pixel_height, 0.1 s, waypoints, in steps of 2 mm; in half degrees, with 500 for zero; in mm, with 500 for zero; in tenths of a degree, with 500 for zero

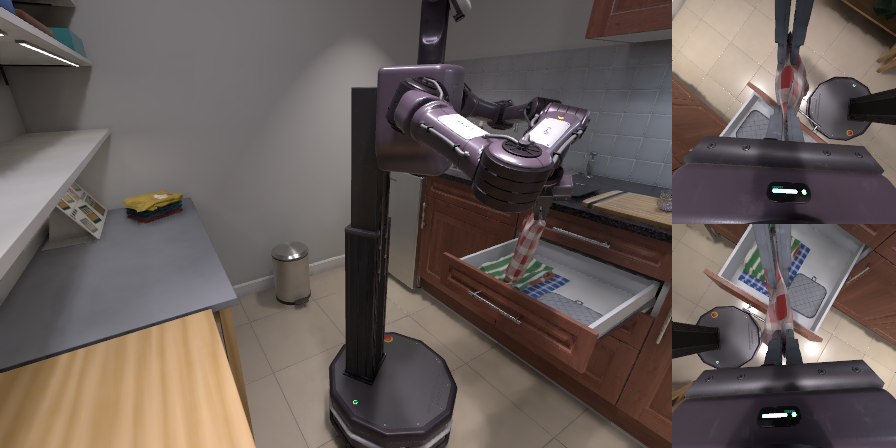R 537 321 800, 32 87 37, 89 -14 -44, 5. L 575 321 878, -10 87 -48, -89 14 44, 5. Base. Camera 1356, -1 39 92, 100 2 0

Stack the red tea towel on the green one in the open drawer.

R539214517499500500495 L536204517500500500497 B544484639
